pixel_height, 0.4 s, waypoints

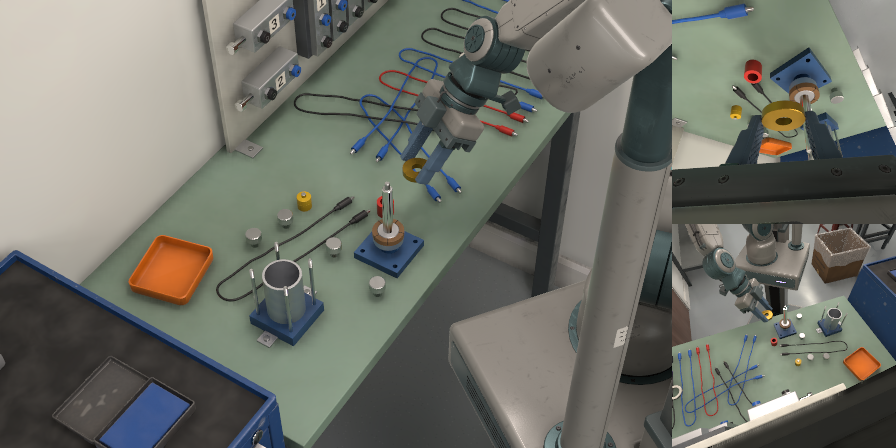R 66 1200 1212, -50 84 -21, 38 -1 -93, 44. Base. Camera 1336, -4 74 67, 100 5 0

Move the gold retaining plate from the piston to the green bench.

R423200042500500499490 B500500500
